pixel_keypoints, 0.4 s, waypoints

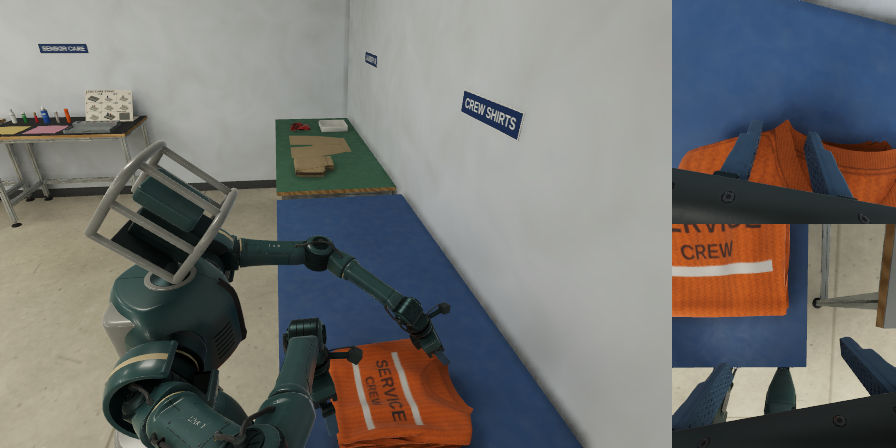R -27 383 820, 13 85 51, 34 45 -83, 110. L 307 375 1119, 55 69 46, 12 48 -87, 44. Base. Camera 1756, 1 -88 -47

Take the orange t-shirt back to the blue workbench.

R477712500 L586665511609713511601688510
